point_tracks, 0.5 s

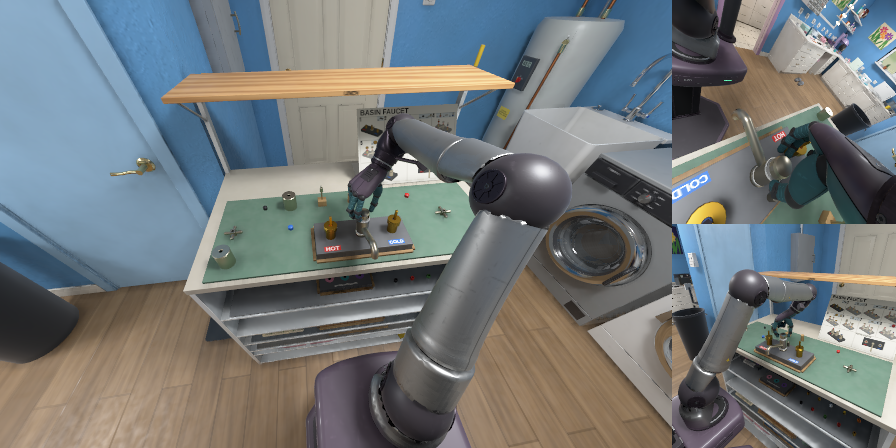R 84 -33 655, 0 70 72, -79 44 -43, 40, tips 14 19 124, 24 74 125, 7 74 125, -10 40 66, -21 40 59. Base. Head -7 46. Camera 580, 0 -70 -72
0: (368.1, 177.0, 0.569)
1: (371.1, 207.4, 0.668)
2: (356.0, 216.0, 0.642)
3: (0.014, 0.019, 0.124)
4: (0.024, 0.074, 0.125)
5: (0.007, 0.074, 0.125)
6: (-0.010, 0.040, 0.066)
7: (-0.021, 0.040, 0.059)
base: (0.000, 0.000, 0.000)
head: (-0.130, 0.800)

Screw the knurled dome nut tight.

0: (367.8, 177.0, 0.569)
1: (368.0, 209.2, 0.663)
2: (358.9, 214.1, 0.648)
3: (0.016, 0.031, 0.122)
4: (0.024, 0.065, 0.124)
5: (0.006, 0.066, 0.124)
6: (-0.010, 0.040, 0.065)
